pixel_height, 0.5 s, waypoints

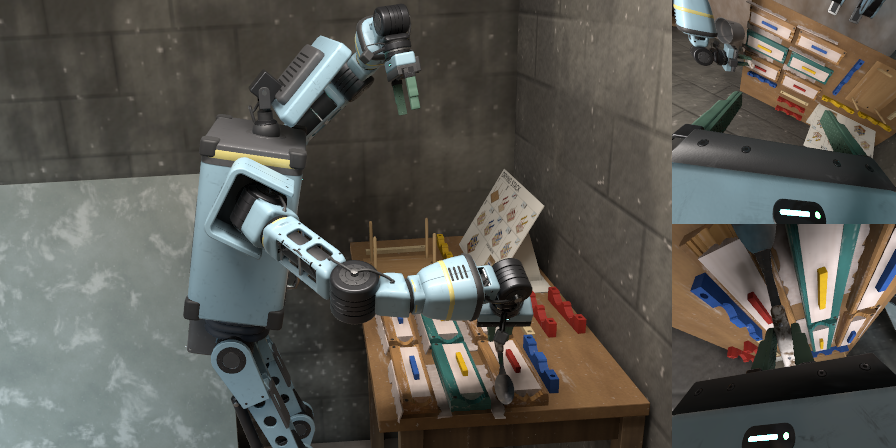R 320 749 1408, 2 85 53, -100 -1 6, 21. L 159 288 1703, 15 96 -24, -17 26 95, 110. Base. Camera 877, -2 32 95, 100 5 0

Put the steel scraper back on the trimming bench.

R484343135489564503479 L407106589 B500500500
